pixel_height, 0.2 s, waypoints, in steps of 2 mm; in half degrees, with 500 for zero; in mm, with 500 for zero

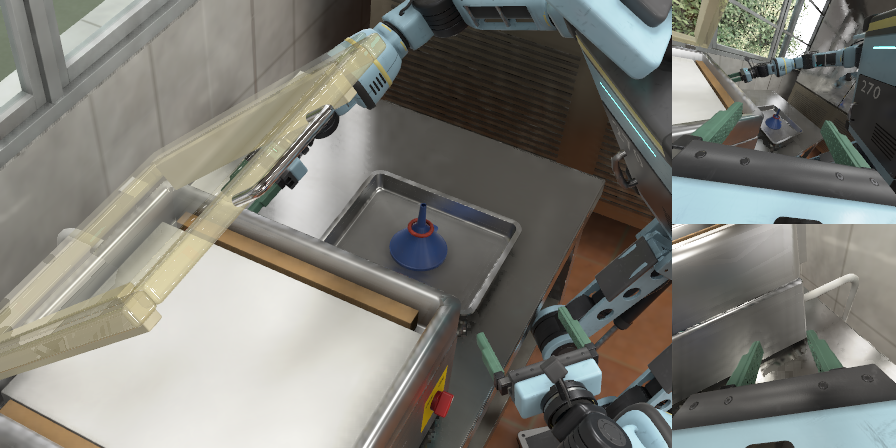R -145 1296 1321, -64 47 -60, -68 0 73, 61. L 283 1099 872, -28 7 96, 95 -14 28, 110. Camera 2039, 2 72 70, 100 -2 0

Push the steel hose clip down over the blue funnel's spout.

R216196371502499499500 L523329470501500500500
